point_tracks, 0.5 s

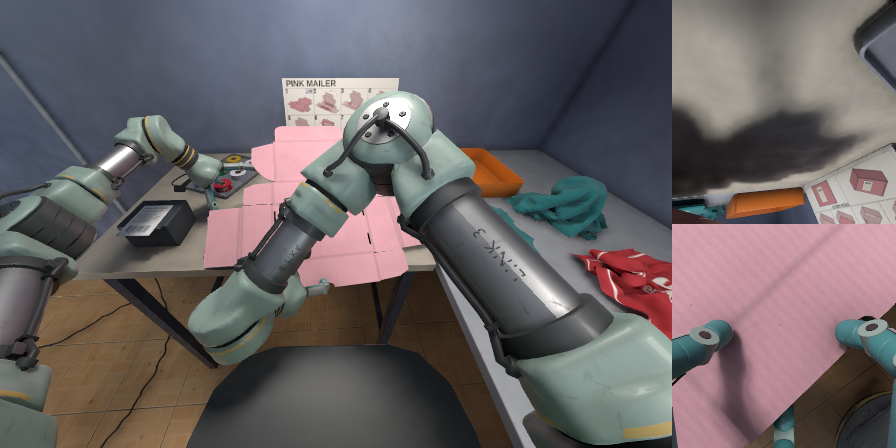R -80 129 507, 19 5 98, 44 89 -13, 85, tips 0 -51 146, 44 25 147, -43 25 147. L -304 -96 688, 44 43 79, -72 -35 59, 142, tips 0 109 127, 96 -55 129, -96 -55 129. Base. Camera 1294, 0 -74 -67
0: (275.7, 293.5, 0.389)
1: (290.1, 258.7, 0.514)
2: (309.4, 301.5, 0.500)
3: (0.000, -0.051, 0.146)
4: (0.044, 0.025, 0.147)
5: (-0.043, 0.025, 0.147)
10: (200.3, 167.4, 0.594)
11: (224.6, 185.1, 0.736)
12: (249.1, 199.5, 0.640)
13: (0.000, 0.109, 0.127)
14: (0.096, -0.055, 0.129)
15: (-0.096, -0.055, 0.129)
base: (0.000, 0.000, 0.000)

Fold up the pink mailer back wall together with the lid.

0: (284.5, 297.2, 0.367)
1: (297.9, 266.0, 0.496)
2: (315.9, 315.5, 0.469)
3: (0.000, -0.054, 0.146)
4: (0.047, 0.027, 0.147)
5: (-0.047, 0.027, 0.147)
10: (197.2, 167.3, 0.591)
11: (221.9, 185.4, 0.734)
12: (246.2, 199.8, 0.638)
14: (0.095, -0.055, 0.129)
15: (-0.097, -0.056, 0.127)
